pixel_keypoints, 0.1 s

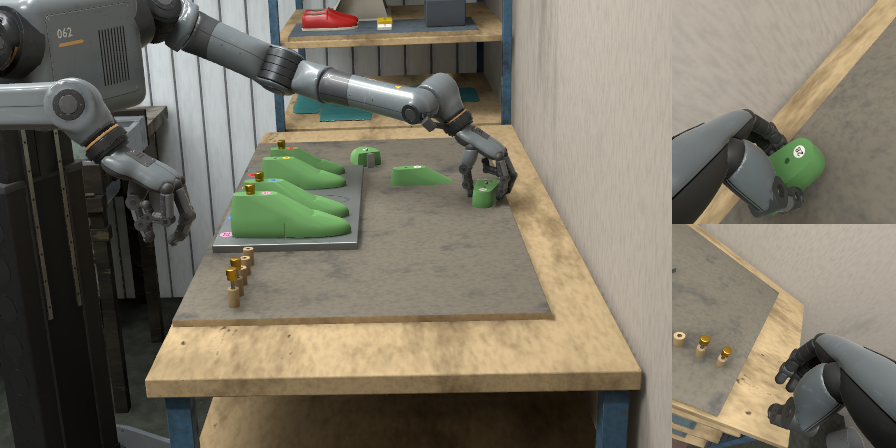R -253 13 1434, 5 95 32, 98 2 -21, 25, tips 17 26 123, 25 67 125, 6 67 124, -13 40 66. L 306 -67 2008, 4 95 32, -94 -7 33, 42, tips 17 -17 124, 26 -75 125, 6 -76 125, -13 -40 63. Base. Camera 634, -4 -95 -32

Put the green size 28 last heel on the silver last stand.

R318393500312511500342512500t500500500i500501501m500500500r500500499 L648363500637447498659450501t501481497i499509499m500510498r500500498 B500500500
